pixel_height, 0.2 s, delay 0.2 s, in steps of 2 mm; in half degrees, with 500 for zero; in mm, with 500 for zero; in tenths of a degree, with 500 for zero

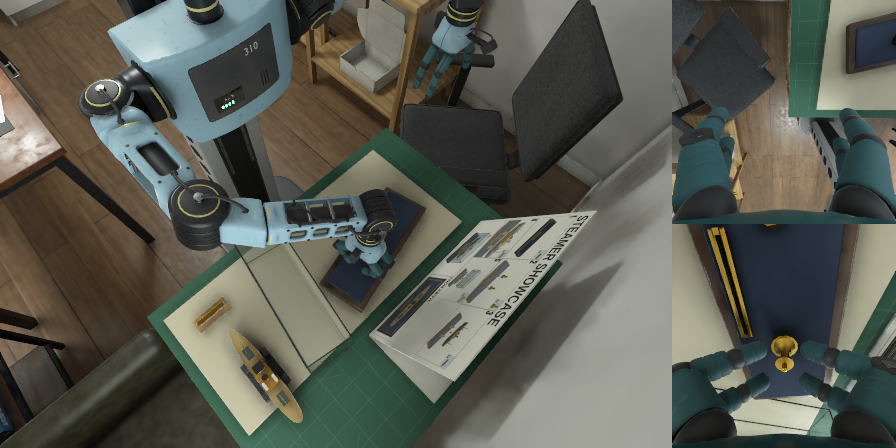R 58 826 303, -6 99 -8, 79 0 -61, 28, tips 19 -22 109, 19 22 109, -19 22 109, -19 -22 109. L 241 604 679, 0 100 0, -72 0 -69, 112, tips 19 66 131, 19 -66 131, -19 -66 131, -19 66 131. Base. Camera 1687, 0 90 44, 100 0 0

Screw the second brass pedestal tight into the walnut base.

R368263431500376500499t500499500i500500500m500500500r500500500 L441072542500500500500 B500500500
